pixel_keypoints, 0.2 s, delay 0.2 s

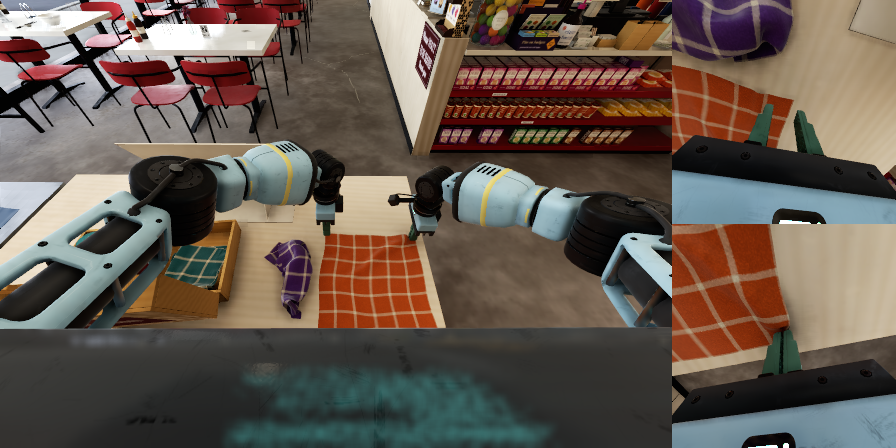R 234 35 744, -1 63 78, 1 -78 63, 2. L -26 7 721, 0 63 77, 1 -77 63, 31. Base. Head 0 52. Camera 624, 0 -62 -78

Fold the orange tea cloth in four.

R587476500576522496575509504 L489460505490493504490513504 E499500
